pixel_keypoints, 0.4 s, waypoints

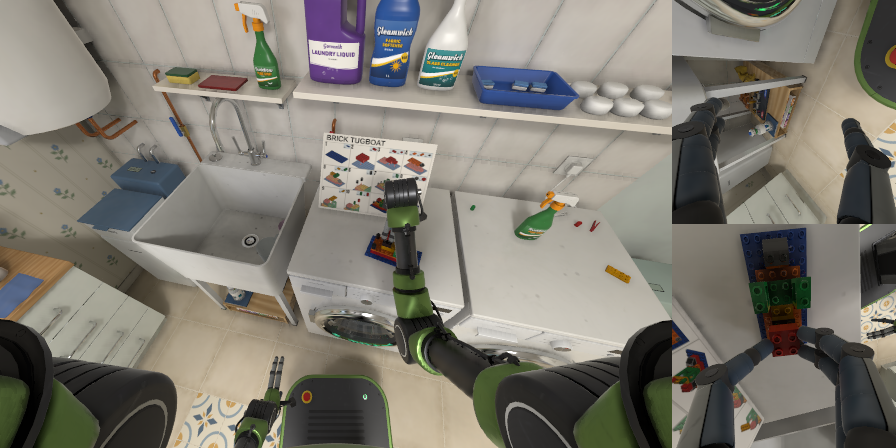R 183 27 783, -2 66 75, -41 67 -61, 25, tips 0 -20 144, 12 22 146, -12 22 146. L -220 598 908, 0 -13 99, 0 99 13, 126, tips 0 75 145, 12 -74 147, -12 -74 147. Base. Head 0 52. Camera 1595, 0 -62 -78

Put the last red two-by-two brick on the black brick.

R559477514553510506551520518t500524490i500477491m500477491 B500500500
